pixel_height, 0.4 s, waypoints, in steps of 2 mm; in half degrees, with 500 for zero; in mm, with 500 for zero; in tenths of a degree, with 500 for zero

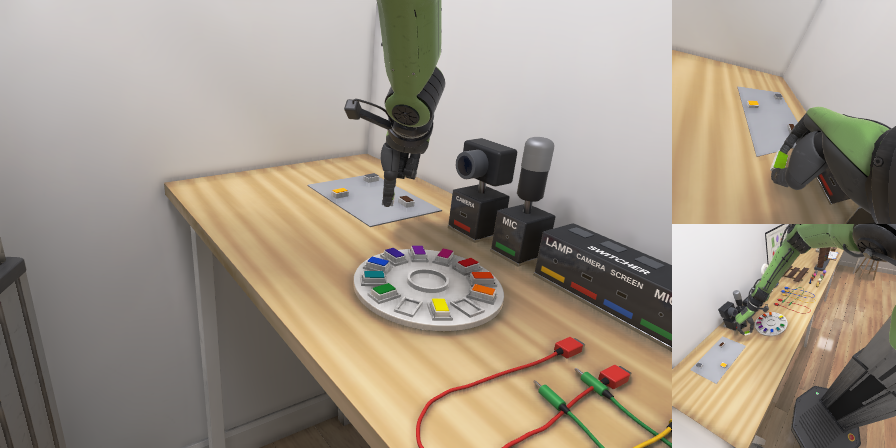R 100 316 843, -9 99 7, 21 -5 98, 14, tips 15 25 124, 16 65 125, 7 44 63, -10 43 56. Base. Camera 1245, 1 41 91, 100 -3 0

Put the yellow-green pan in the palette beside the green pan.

R389193464500500500486t501513496i502486496m500500500r500499501 B500500410
